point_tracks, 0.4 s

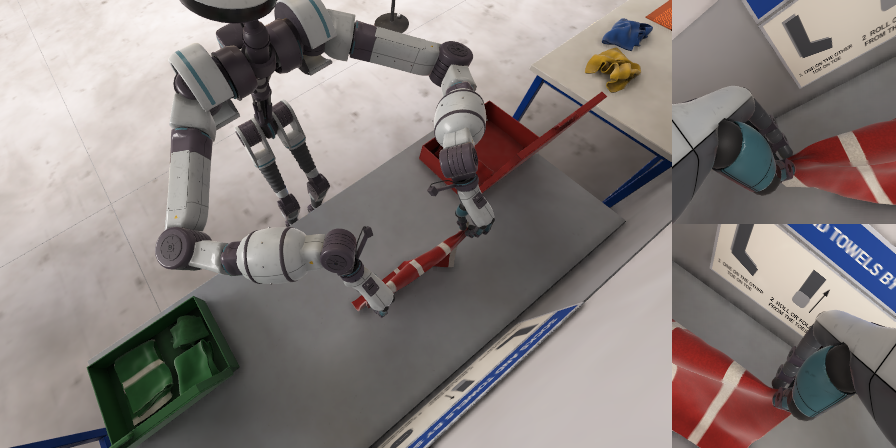R 117 221 934, 8 42 90, 66 65 -37, 0, tips 20 44 153, 29 63 155, 5 63 154. L 410 11 1008, 8 42 90, -69 -63 36, 0, tips 24 -51 151, 28 -74 154, 6 -70 153. Base. Camera 1988, -7 -42 -90
0: (376.5, 288.8, 0.826)
1: (372.7, 296.1, 0.938)
2: (377.5, 301.1, 0.930)
3: (0.020, 0.044, 0.153)
4: (0.029, 0.063, 0.155)
5: (0.005, 0.063, 0.154)
10: (477.3, 209.0, 0.899)
11: (462.4, 224.6, 1.011)
12: (467.6, 228.6, 1.004)
13: (0.024, -0.051, 0.151)
14: (0.028, -0.074, 0.154)
15: (0.006, -0.070, 0.153)
base: (0.000, 0.000, 0.000)

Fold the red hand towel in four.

0: (361.5, 276.4, 0.810)
1: (359.2, 284.9, 0.922)
2: (363.8, 290.1, 0.915)
3: (0.025, 0.078, 0.139)
4: (0.028, 0.040, 0.144)
5: (0.006, 0.053, 0.149)
10: (465.9, 196.6, 0.883)
11: (452.1, 213.7, 0.995)
12: (457.3, 217.8, 0.988)
13: (0.025, -0.075, 0.141)
14: (0.029, -0.055, 0.147)
15: (0.006, -0.061, 0.150)
